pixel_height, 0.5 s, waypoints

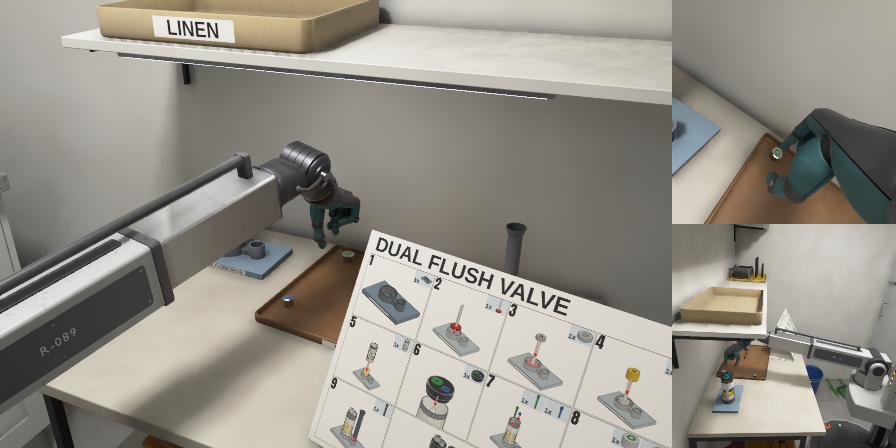R -21 576 1116, -1 100 8, 47 -7 88, 20, tips 15 19 122, 15 72 123, 6 36 86, -9 31 78, -18 32 70. Base. Camera 661, -1 44 90, 100 1 0

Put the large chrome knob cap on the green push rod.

R344244066517574518499t500501500i500502500m500500500r500499500l500500501 B500500500
